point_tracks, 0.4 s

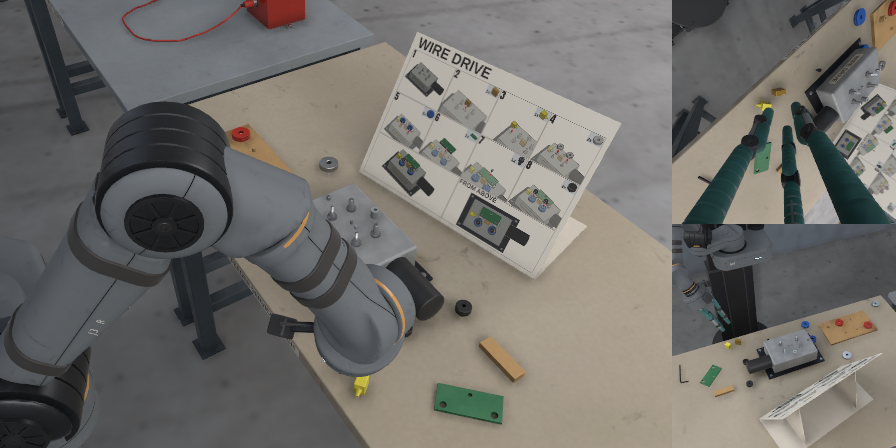R 22 167 896, -2 28 96, -63 -75 21, 32. Base. Camera 877, 2 -71 -70
0: (355.2, 334.3, 0.781)
1: (363.2, 359.6, 0.890)
2: (339.0, 329.4, 0.901)
base: (0.000, 0.000, 0.000)

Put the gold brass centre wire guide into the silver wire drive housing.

0: (353.8, 359.5, 0.788)
1: (355.0, 376.6, 0.901)
2: (340.7, 340.8, 0.910)
